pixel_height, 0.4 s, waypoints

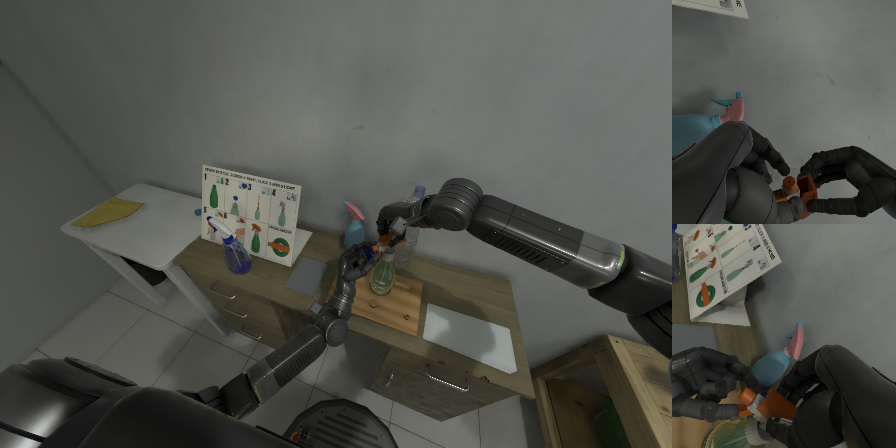R 134 431 399, -5 100 5, -46 -6 88, 17, tips 15 30 125, 20 63 125, 3 61 124, -13 59 121, -28 60 109. L 93 463 382, 80 -51 30, 38 5 -92, 13, tips 15 -27 124, 15 -67 126, 7 -43 74, -10 -40 66, -21 -39 60. Base. Head 17 43. Camera 689, 0 69 72, 100 0 0

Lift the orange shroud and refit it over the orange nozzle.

R387237258508496506485t502535485i500480492m501490496r501496499l500500500 L371250226500500500501t500500500i499500500m500500500r500500500l500499499 B500500500
